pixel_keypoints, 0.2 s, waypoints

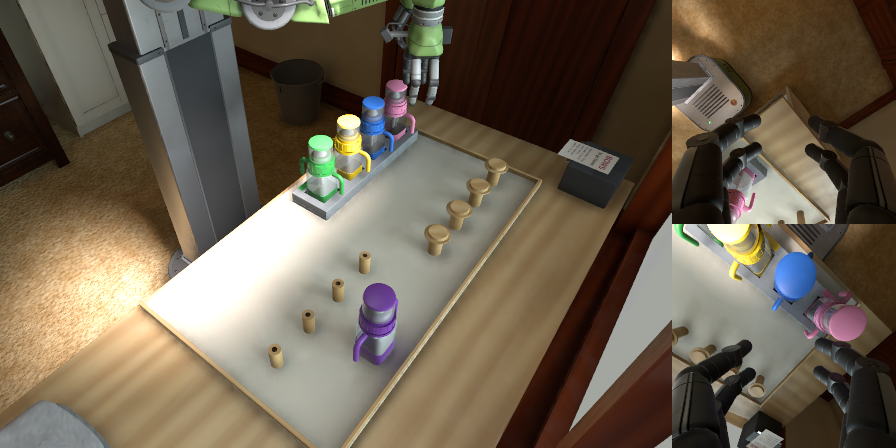R 179 -296 1042, 0 69 72, -3 -72 69, 70, tips 18 -43 146, 18 43 147, -18 43 147, -18 -43 146. L 212 -497 1290, 0 69 72, 98 -15 14, 52, tips 19 34 146, 18 -34 146, -18 -34 146, -18 34 146. Base. Camera 760, 0 -69 -72

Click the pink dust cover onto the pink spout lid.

R596233479592333478585297484t500500500i500500500m500500500r500499500 L582157500590223501563227500t500500500i500500500m500500500r500500500 B500500500
